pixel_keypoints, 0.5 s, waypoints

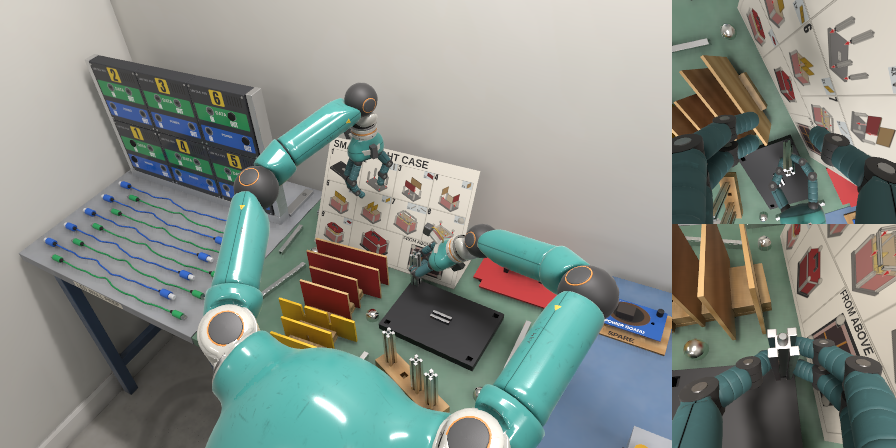R 197 98 1441, -47 27 84, 60 -60 52, 13, tips 0 -16 144, 12 14 146, -12 14 146. L 82 -94 1441, 12 75 65, 86 -40 31, 45, tips 0 32 145, 12 -30 146, -12 -30 146. Base. Camera 1124, -12 -75 -65

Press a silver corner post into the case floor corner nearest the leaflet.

R610541498575567496585549501t500492501i500508500m500508500 L528379500544432501520449499t500500500i500500500m500500500
